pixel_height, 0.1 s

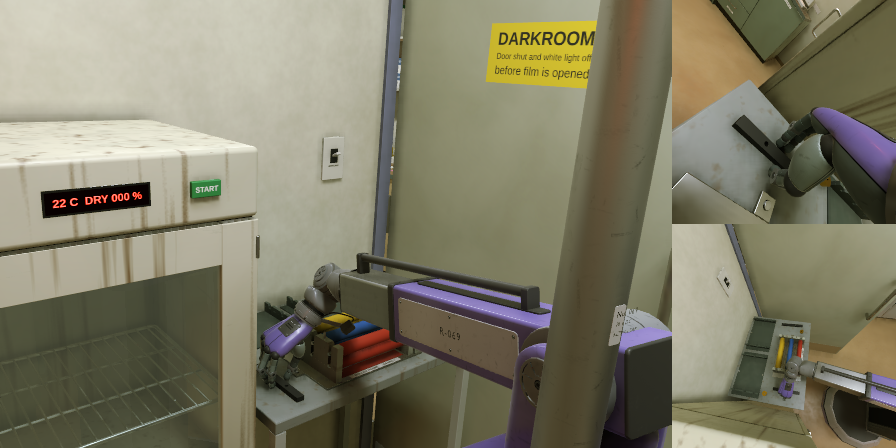R -90 640 1094, -14 98 15, -78 -1 -63, 28, tips 15 26 122, 23 69 123, 6 69 123, -8 31 78, -18 32 70. Base. Camera 652, 1 26 96, 100 -5 0

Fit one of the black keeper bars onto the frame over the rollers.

R278377012500500500492t500505500i500497500m500495500r500500500l500500501
